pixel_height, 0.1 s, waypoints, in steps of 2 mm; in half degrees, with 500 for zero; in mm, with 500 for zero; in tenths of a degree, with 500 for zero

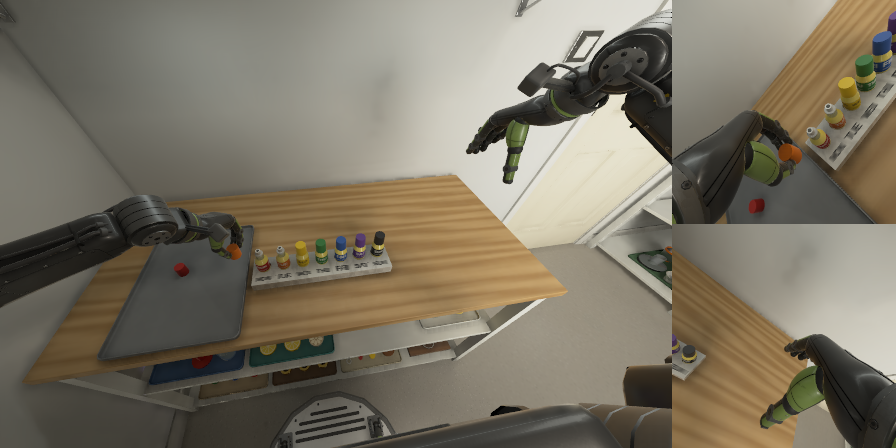R 319 241 420, 0 100 0, -15 0 99, 96, tips 15 -12 123, 21 106 124, 4 106 125, -13 107 122, -28 104 102. L -260 441 349, 0 100 0, -20 0 -98, 20, tips 15 -29 124, 24 -64 126, 6 -64 125, -10 -41 58, -21 -40 52. Base. Camera 1361, 0 71 70, 100 0 0

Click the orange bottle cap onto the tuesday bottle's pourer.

R488161560500500500500t500500500 L266234472500500500485t502484495i498510497m500508497r500500500l500499499 B500500500
